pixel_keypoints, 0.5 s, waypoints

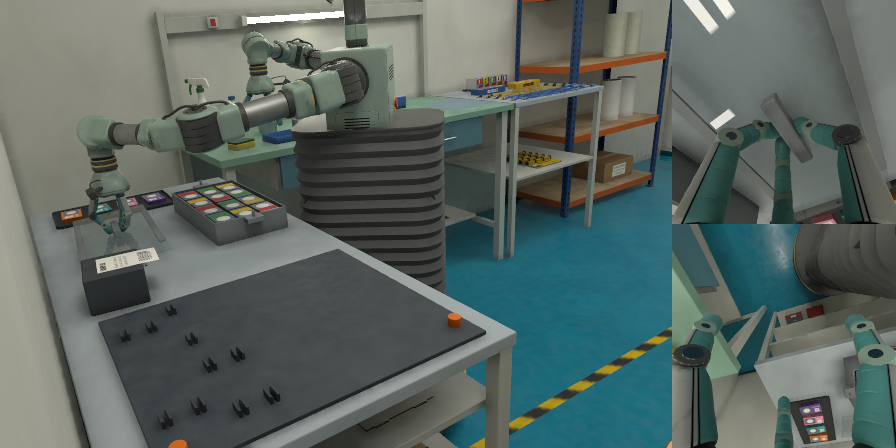R -244 -353 1850, 8 94 34, -26 34 -90, 142, tips 0 -82 147, 71 41 147, -71 41 147. L -551 7 1378, 7 94 34, -88 22 -41, 14, tips 0 21 146, 9 -7 143, -10 -8 143. Base. Camera 478, -8 -94 -34

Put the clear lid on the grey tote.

R424290500437338500419350500 L309381514313451515321449511t500483492i489508492m511508492 B500500500
